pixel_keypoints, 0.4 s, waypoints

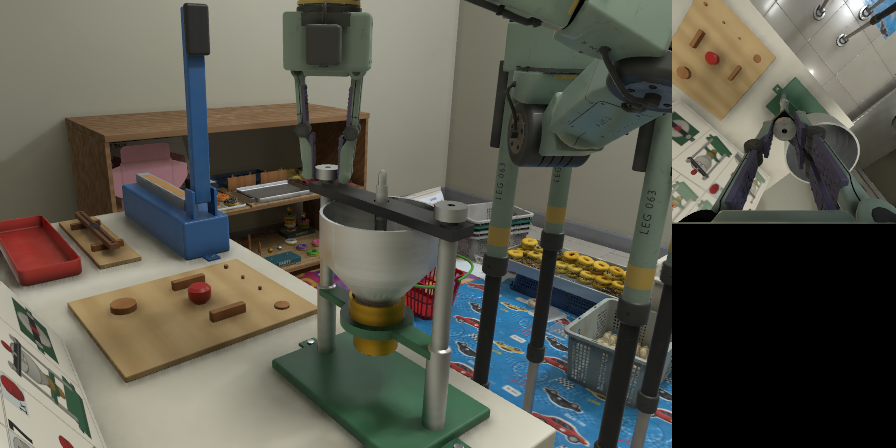R -9 -66 581, -2 95 31, 99 5 -10, 25. Camera 1158, 1 -95 -31

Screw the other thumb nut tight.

R492227500484400519500408482
